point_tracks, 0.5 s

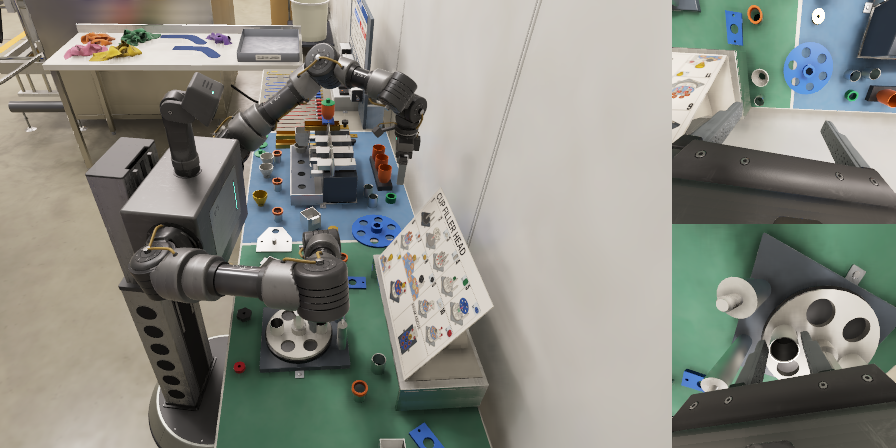R -41 271 1243, -3 77 64, -75 40 -53, 46. L 197 -166 1380, -3 77 64, 11 -63 77, 110. Base. Camera 1869, 3 -77 -64
0: (320.5, 292.2, 1.166)
1: (329.0, 315.4, 1.260)
2: (310.6, 327.9, 1.225)
10: (404.4, 133.5, 1.304)
11: (399.3, 157.6, 1.430)
12: (399.4, 180.6, 1.330)
base: (0.000, 0.000, 0.000)

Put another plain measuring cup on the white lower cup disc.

0: (320.1, 277.6, 1.109)
1: (329.1, 303.1, 1.203)
2: (309.8, 315.8, 1.168)
10: (398.9, 136.7, 1.375)
11: (395.0, 162.7, 1.486)
12: (390.1, 177.2, 1.418)
